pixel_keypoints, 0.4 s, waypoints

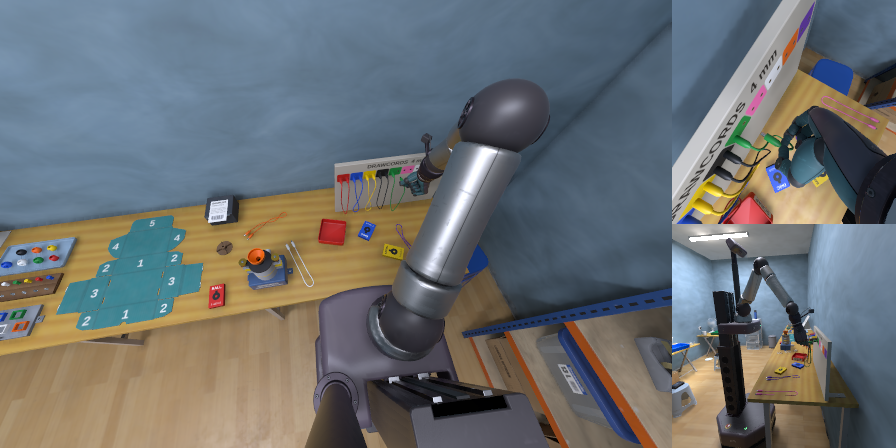R 259 -147 878, -62 22 75, 78 7 62, 0, tips 18 39 106, 19 51 108, 7 46 62, -10 44 56, -22 42 51. Base. Camera 901, 0 -51 -86

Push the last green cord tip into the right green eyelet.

R593425500563441501566442501t502516490i503486490m500500500r500500500l500500500 B500500500
